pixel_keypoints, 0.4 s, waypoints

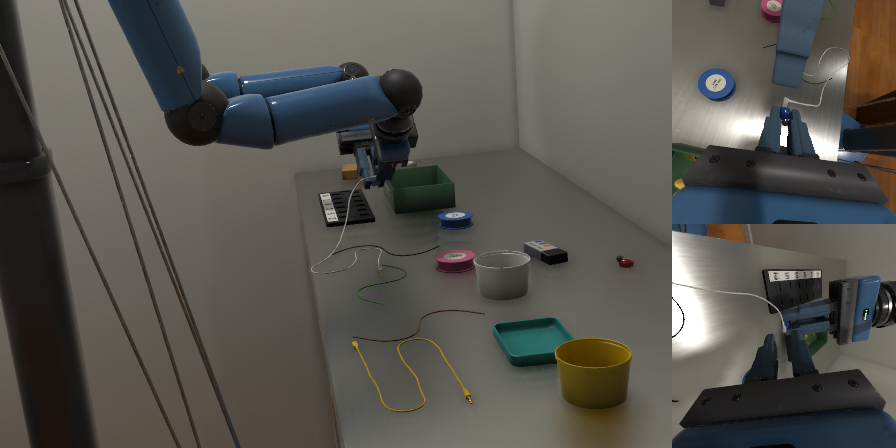R 83 -101 1691, -7 47 88, -18 -87 45, 22. L 70 -82 1747, 18 88 -45, -98 12 -16, 14. Base. Camera 473, -10 -96 -26

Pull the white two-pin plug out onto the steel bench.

R548371515545440515541410515 L524352500531433501541430499 B500500500
